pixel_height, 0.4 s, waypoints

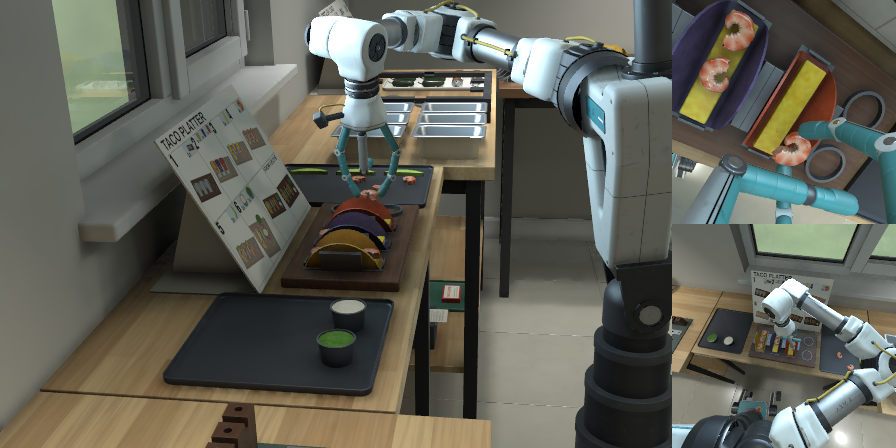R 37 522 1502, 2 98 19, 15 -19 97, 54, tips 0 53 154, 19 10 200, -22 12 200. Camera 614, -2 36 93, 100 4 0

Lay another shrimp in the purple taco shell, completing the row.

R375211090499443499485t500500500i496500499m505500499
